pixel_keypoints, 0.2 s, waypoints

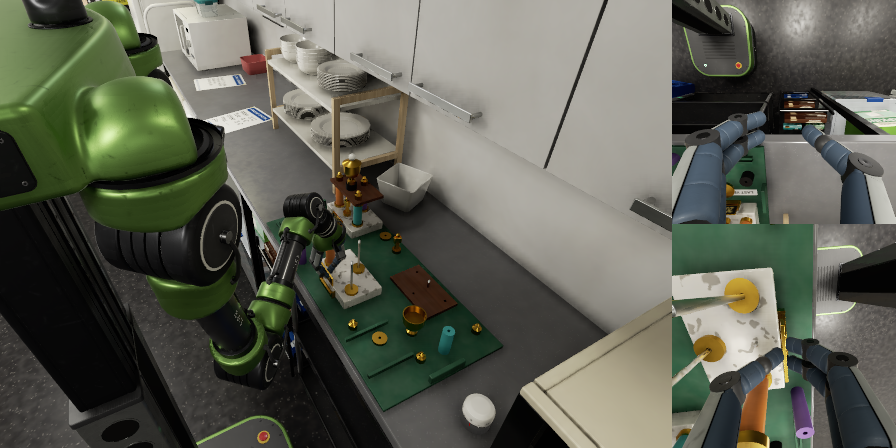R -23 124 1090, -5 79 61, -88 25 -40, 0, tips 0 -8 145, 12 9 146, -12 8 147. L -373 -102 1284, 0 78 62, -38 -57 73, 40, tips 0 29 145, 12 -28 146, -12 -28 147. Base. Camera 1856, -1 -78 -62

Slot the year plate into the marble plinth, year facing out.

R492526494493569503487573503t500508497i500494498m500494497 L376401500t500500500i500500500m500500500 B500500500
